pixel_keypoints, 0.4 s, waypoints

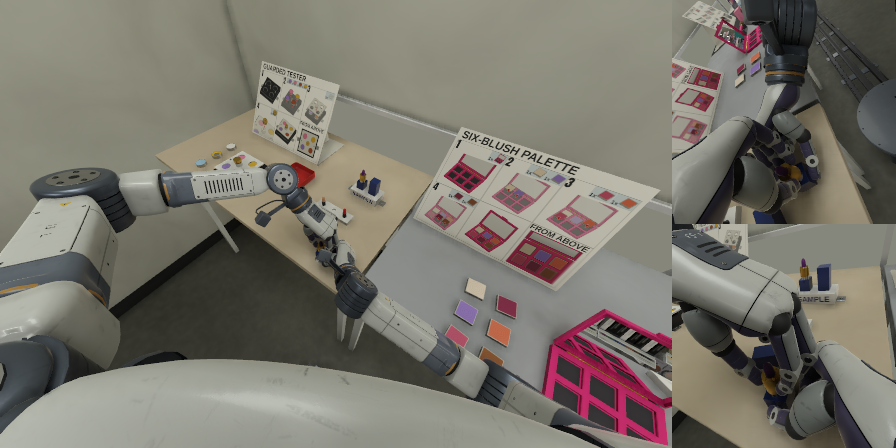R -39 88 664, -64 11 76, 51 -68 53, 13, tips 16 28 124, 16 65 125, 7 45 62, -10 43 56, -22 42 51. L -41 62 631, 0 61 79, -90 -35 27, 15, tips 16 -31 124, 24 -60 125, 6 -61 124, -10 -40 64, -21 -39 58. Base. Head 9 52. Camera 593, 0 -62 -79

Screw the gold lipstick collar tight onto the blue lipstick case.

R514542501484547506488539496t500514496i501487496m500500500r500500500l501499501 L483491500484527501486536497t502479493i498513495m499509497r500500496l501500497 B500500500
